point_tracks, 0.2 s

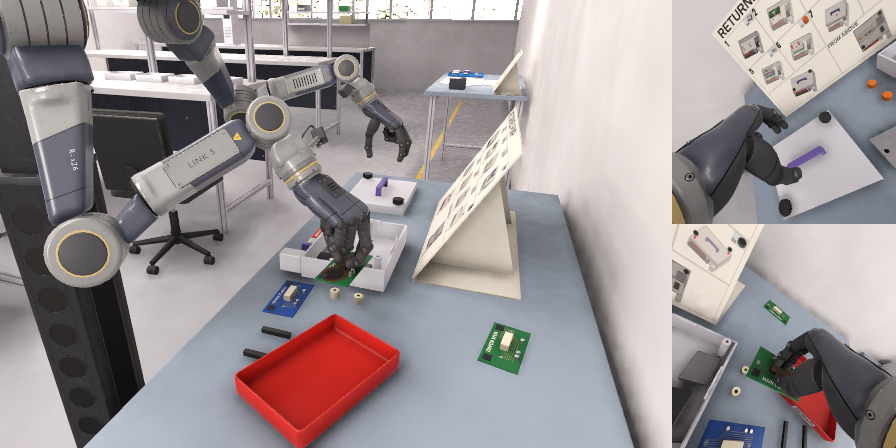R 16 53 706, 4 92 40, 88 15 -44, 8, tips 15 35 124, 24 57 125, 6 58 124, -10 42 56, -22 41 52. L 129 -182 1173, -1 91 42, -95 -14 29, 66, tips 15 -6 124, 24 -88 126, 7 -87 125, -10 -40 66, -21 -39 59. Base. Camera 447, 1 -91 -42
0: (342.3, 184.2, 0.658)
1: (337.4, 254.8, 0.712)
2: (353.0, 258.0, 0.700)
3: (0.015, 0.035, 0.124)
4: (0.024, 0.057, 0.125)
5: (0.006, 0.058, 0.124)
6: (-0.010, 0.042, 0.056)
7: (-0.022, 0.041, 0.052)
10: (386.8, 107.0, 1.123)
11: (368.3, 151.9, 1.185)
12: (400.5, 155.1, 1.160)
13: (0.015, -0.006, 0.124)
14: (0.024, -0.088, 0.126)
15: (0.007, -0.087, 0.125)
16: (-0.010, -0.040, 0.066)
17: (-0.021, -0.039, 0.059)
base: (0.000, 0.000, 0.000)

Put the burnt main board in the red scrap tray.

0: (335.7, 195.7, 0.615)
1: (333.0, 270.8, 0.666)
2: (344.8, 273.7, 0.657)
3: (0.016, 0.045, 0.121)
4: (0.023, 0.051, 0.124)
5: (0.006, 0.054, 0.123)
7: (-0.021, 0.041, 0.052)
10: (386.9, 107.0, 1.123)
11: (368.3, 151.9, 1.185)
12: (400.6, 155.1, 1.160)
15: (0.007, -0.088, 0.125)
